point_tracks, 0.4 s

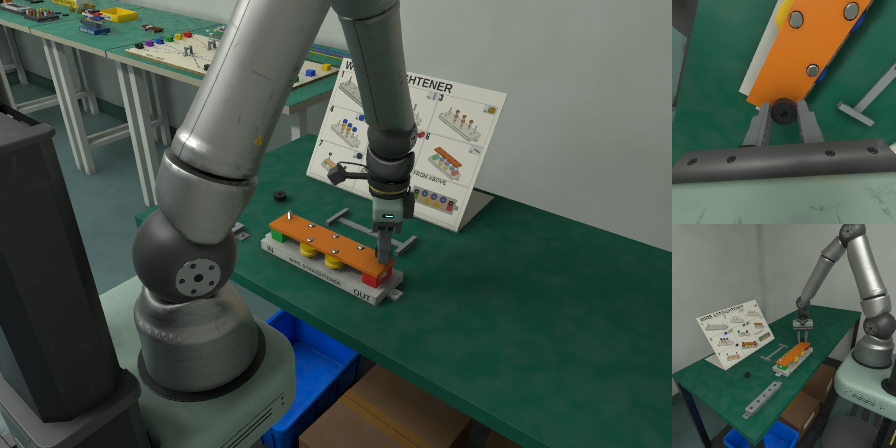R 84 47 952, -1 84 54, 6 -54 84, 29. Base. Camera 627, 1 -84 -54
0: (386.9, 190.4, 0.887)
1: (382.6, 257.5, 0.931)
2: (382.2, 241.5, 0.972)
base: (0.000, 0.000, 0.000)

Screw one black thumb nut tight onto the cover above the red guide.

0: (387.4, 190.9, 0.888)
1: (378.4, 251.6, 0.948)
2: (387.3, 247.9, 0.957)
